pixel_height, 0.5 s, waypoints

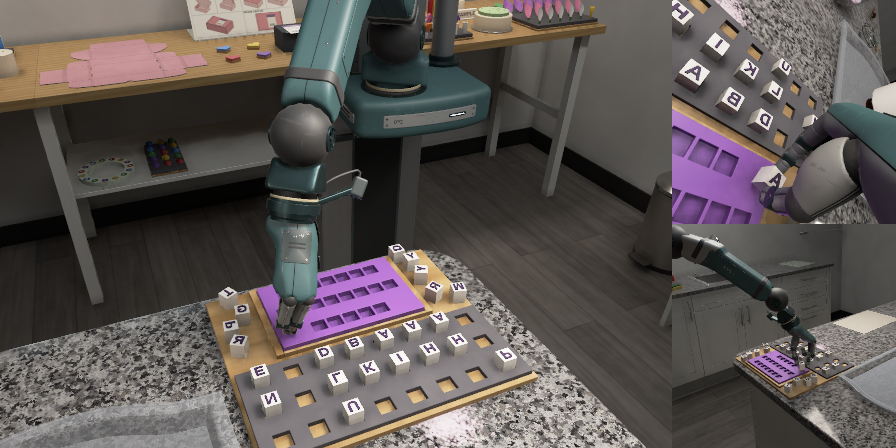R -63 509 567, -21 96 19, 6 21 -98, 7, tips 15 30 124, 15 62 126, 7 44 71. Base. Camera 561, 0 54 84, 100 0 0

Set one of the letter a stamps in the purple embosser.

R325293073477469521493t500504499i500496499m500500498 B500500500
